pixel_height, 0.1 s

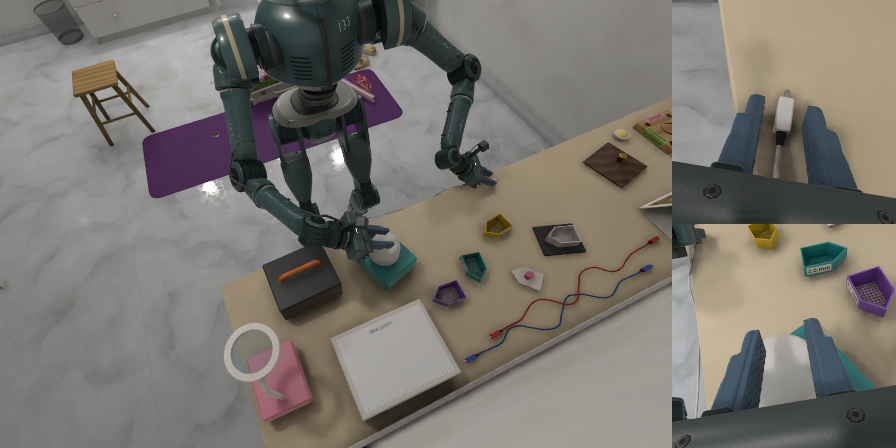R 85 777 414, 83 52 19, 22 0 -97, 30. L 468 941 719, 82 57 5, 6 0 -100, 30. Base. Camera 962, -5 86 51, 100 6 0

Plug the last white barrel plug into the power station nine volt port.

R385237184 L489179012500500500500
